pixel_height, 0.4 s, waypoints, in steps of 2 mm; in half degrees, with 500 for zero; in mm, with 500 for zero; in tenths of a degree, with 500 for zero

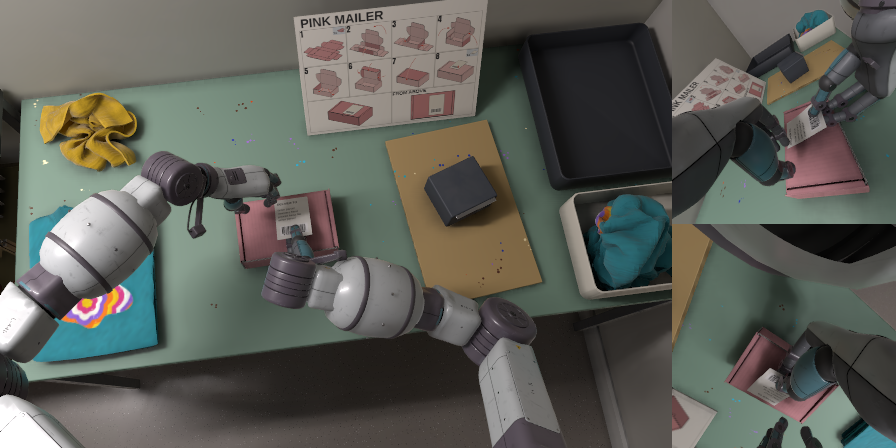R -86 1219 353, -15 48 86, 9 88 -47, 0, tips 21 47 153, 30 63 155, 6 64 155. L -176 1200 422, 2 100 1, -91 2 -42, 30, tips 22 -33 153, 30 -83 155, 6 -83 155. Base. Camera 2106, 0 95 30, 100 0 0

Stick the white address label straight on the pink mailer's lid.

R296235444500500500500t501510497i500494498m500496498 L276202448499499501501t500500500i500500500m500500500 B499500500
